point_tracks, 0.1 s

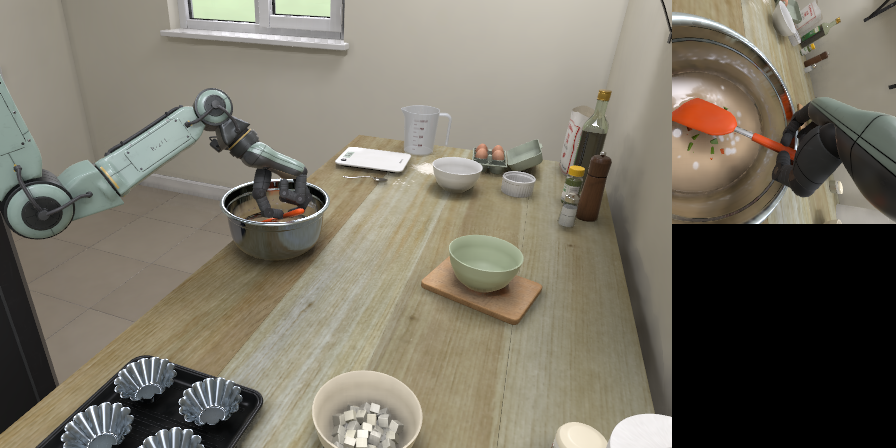R -99 -9 1036, 13 99 7, 93 -15 33, 1, tips 23 41 128, 27 68 130, 8 54 75, -14 52 67. Camera 1355, 2 -89 -46
0: (278.8, 160.5, 1.027)
1: (281.9, 219.3, 1.032)
2: (291.7, 217.8, 1.039)
3: (0.023, 0.041, 0.128)
4: (0.027, 0.068, 0.130)
5: (0.008, 0.054, 0.075)
6: (-0.014, 0.052, 0.067)

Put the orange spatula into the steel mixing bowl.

0: (278.8, 160.4, 1.027)
1: (281.7, 219.2, 1.032)
2: (291.8, 217.7, 1.039)
3: (0.023, 0.040, 0.128)
4: (0.024, 0.069, 0.130)
